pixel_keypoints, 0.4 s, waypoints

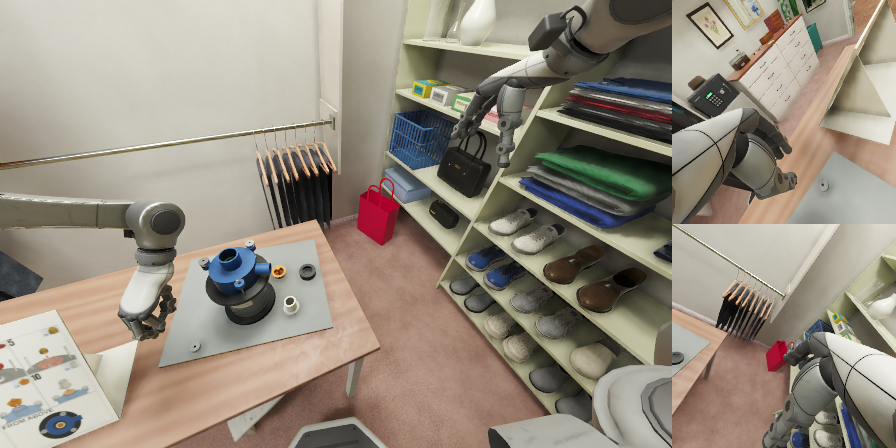R 261 -145 411, 0 74 68, -13 -67 73, 104, tips 9 -10 133, 25 112 135, 7 113 135, -11 113 131. L -390 211 506, -2 73 68, 17 -67 72, 28, tips 15 -29 134, 25 -73 135, 7 -73 135, -11 -44 71. Base. Camera 700, 0 -73 -68

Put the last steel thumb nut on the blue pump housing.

R675262499662404499622362499 L303606545336632536331660540t500500500i500500500m500500500r500500500 B500500500
